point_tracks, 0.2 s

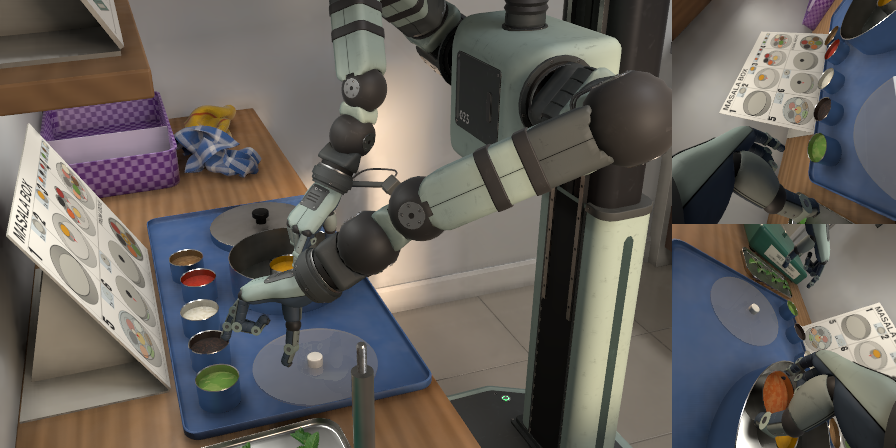R -36 56 1203, -3 86 51, -66 37 -65, 34, tips 13 8 105, 13 72 105, 5 38 53, -9 35 47. L -96 146 938, -27 92 29, 91 34 -22, 47, tips 13 2 104, 13 -80 105, 5 -36 62, -8 -34 55. Base. Camera 655, -4 -89 -44
0: (313.5, 191.0, 1.141)
1: (323.8, 252.1, 1.221)
2: (300.0, 265.9, 1.185)
3: (0.013, 0.008, 0.105)
4: (0.013, 0.072, 0.105)
5: (0.005, 0.038, 0.053)
6: (-0.009, 0.035, 0.047)
10: (280.6, 253.8, 0.903)
11: (280.7, 354.1, 0.931)
12: (231.1, 333.3, 0.945)
13: (0.013, 0.002, 0.104)
14: (0.013, -0.080, 0.105)
15: (0.005, -0.036, 0.062)
16: (-0.008, -0.034, 0.055)
base: (0.000, 0.000, 0.000)

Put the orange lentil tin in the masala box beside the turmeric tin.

0: (314.1, 201.1, 1.148)
1: (321.1, 263.1, 1.223)
2: (304.0, 273.2, 1.197)
3: (0.014, 0.019, 0.104)
4: (0.014, 0.061, 0.105)
5: (0.005, 0.038, 0.052)
6: (-0.009, 0.035, 0.048)
10: (280.7, 254.0, 0.903)
11: (280.6, 354.3, 0.931)
12: (231.1, 333.4, 0.945)
13: (0.013, 0.001, 0.104)
15: (0.005, -0.037, 0.063)
16: (-0.008, -0.033, 0.056)
